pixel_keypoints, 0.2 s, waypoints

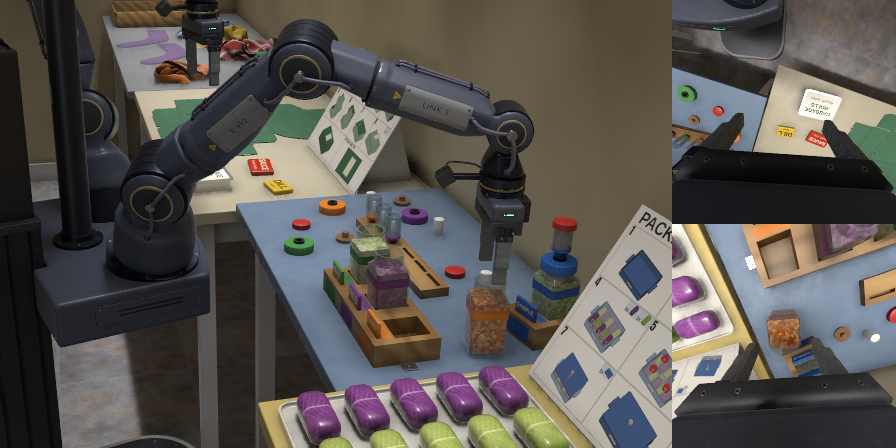R 244 64 1401, -3 92 38, -8 -39 92, 76. L -286 -322 1924, -4 92 39, -51 -35 79, 110. Base. Camera 742, 3 -92 -39

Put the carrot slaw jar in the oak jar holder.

R661463503661590503646550503 L366191500355265500379285500
